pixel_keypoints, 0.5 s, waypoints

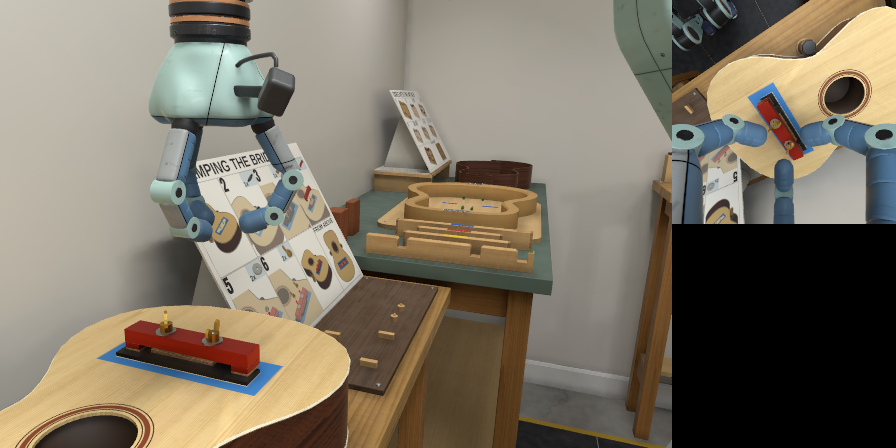R -98 7 440, -2 97 25, -98 2 -17, 33, tips 0 -25 132, 21 12 133, -21 12 133. Base. Camera 354, 2 -97 -24

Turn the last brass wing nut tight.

R388264469429493472357496469t500500501i500500499m500501500 B500500500
